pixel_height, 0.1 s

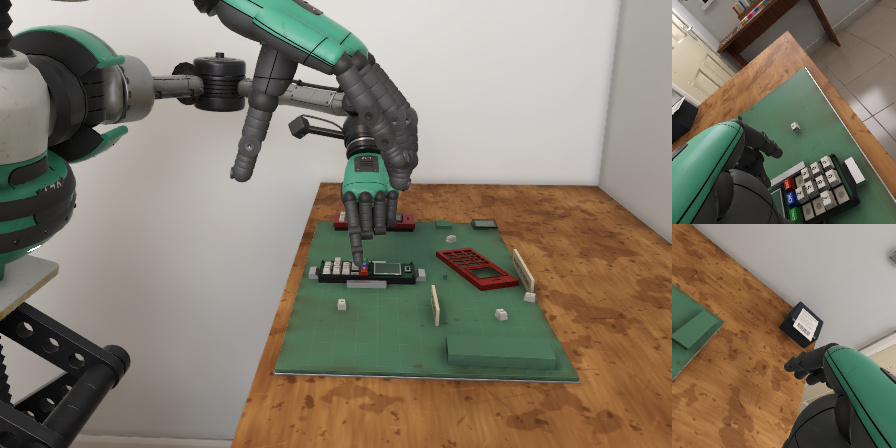R -13 110 479, 0 100 0, 100 0 -7, 96, tips 15 -12 123, 21 106 124, 4 106 125, -13 107 122, -28 104 102. L 28 318 869, -1 99 -14, 0 14 99, 53, tips 15 -1 126, 14 -95 126, 6 -43 74, -10 -40 66, -22 -39 59. Base. Camera 365, 0 31 95, 100 0 0

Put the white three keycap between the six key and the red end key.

R319166255 L356248048500500500519t500514497i501490498m500501499r500500500l500499499 B500500500
